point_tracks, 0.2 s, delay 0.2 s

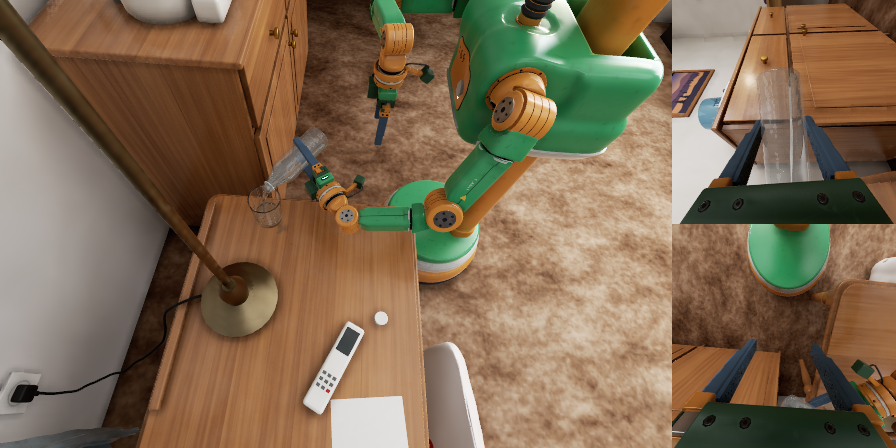R 108 -247 811, -4 47 88, -6 88 -47, 80. L -91 -183 805, -52 -76 38, 1 44 90, 58. Camera 1235, 4 -47 -88
0: (385.8, 86.0, 0.705)
1: (377.3, 111.8, 0.835)
2: (377.5, 140.9, 0.788)
10: (323.0, 184.6, 0.760)
11: (300.6, 160.0, 0.841)
12: (297.0, 140.1, 0.770)

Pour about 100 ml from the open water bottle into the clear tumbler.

0: (385.8, 86.0, 0.705)
1: (377.3, 111.8, 0.835)
2: (377.4, 140.9, 0.788)
10: (322.9, 184.3, 0.759)
11: (300.5, 159.0, 0.838)
12: (296.8, 140.1, 0.770)
